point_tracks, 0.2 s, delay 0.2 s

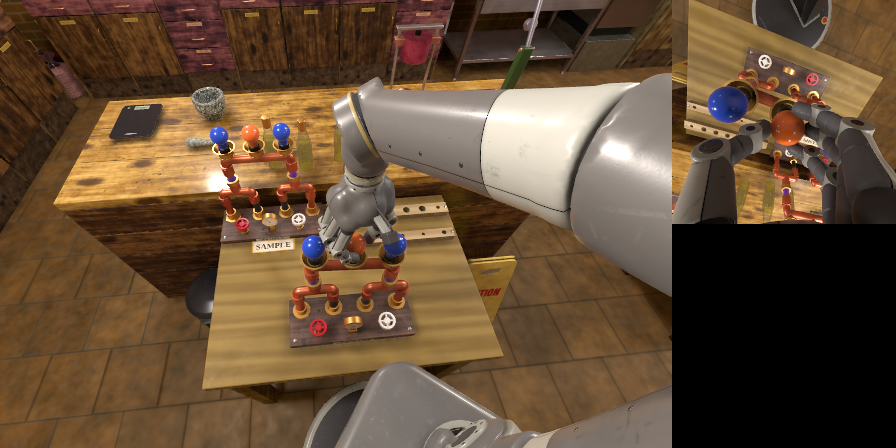R 42 32 611, -1 58 82, -93 30 -22, 41, tips 0 -28 175, 30 19 175, 0 36 179, -30 16 175. Base. Head 32 55. Camera 922, 0 -57 -82
0: (360.3, 201.0, 0.512)
1: (369.7, 234.4, 0.617)
2: (341.8, 243.9, 0.604)
3: (0.000, -0.028, 0.175)
4: (0.030, 0.019, 0.175)
5: (0.000, 0.036, 0.179)
6: (-0.030, 0.016, 0.175)
base: (0.000, 0.000, 0.000)
head: (0.563, 0.965)

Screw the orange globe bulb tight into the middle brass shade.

0: (359.4, 202.1, 0.512)
1: (366.6, 244.1, 0.605)
2: (344.9, 235.7, 0.616)
4: (0.030, 0.024, 0.177)
5: (0.000, 0.025, 0.177)
6: (-0.030, 0.023, 0.177)
head: (0.561, 0.965)
